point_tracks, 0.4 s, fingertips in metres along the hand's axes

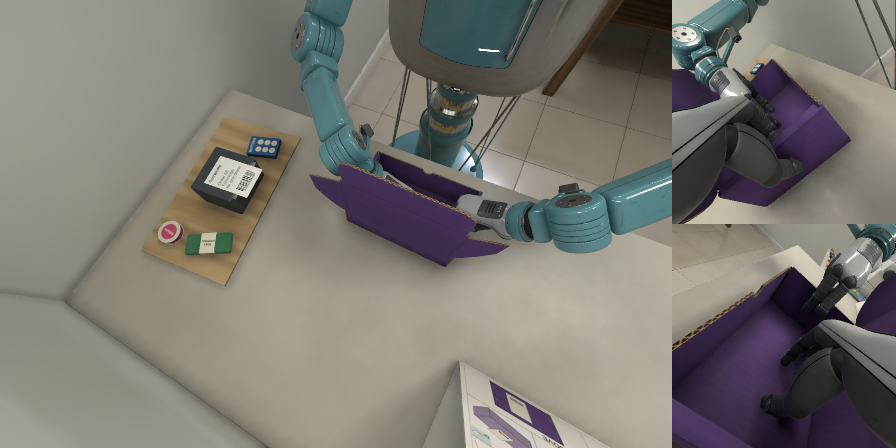R 137 -35 691, 13 31 94, 86 43 -27, 29, tips 15 17 124, 15 79 125, 6 44 73. L 261 0 633, 2 32 95, 87 46 -18, 6, tips 16 -30 124, 17 -50 122, 6 -52 69. Base. Camera 657, -10 -37 -93
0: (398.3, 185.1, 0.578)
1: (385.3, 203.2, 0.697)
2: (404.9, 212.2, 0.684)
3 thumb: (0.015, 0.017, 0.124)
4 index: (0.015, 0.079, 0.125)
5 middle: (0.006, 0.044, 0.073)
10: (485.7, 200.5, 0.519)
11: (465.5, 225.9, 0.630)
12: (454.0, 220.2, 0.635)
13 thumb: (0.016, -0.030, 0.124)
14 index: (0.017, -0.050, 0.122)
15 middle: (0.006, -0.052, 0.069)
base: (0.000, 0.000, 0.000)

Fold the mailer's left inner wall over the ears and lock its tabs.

0: (397.0, 187.4, 0.589)
1: (383.0, 203.8, 0.709)
2: (403.6, 213.5, 0.696)
3 thumb: (0.015, 0.014, 0.125)
4 index: (0.015, 0.080, 0.125)
10: (473.0, 200.3, 0.535)
11: (462.4, 227.7, 0.641)
12: (453.2, 223.9, 0.647)
13 thumb: (0.021, -0.065, 0.109)
14 index: (0.021, -0.034, 0.113)
15 middle: (0.006, -0.049, 0.068)
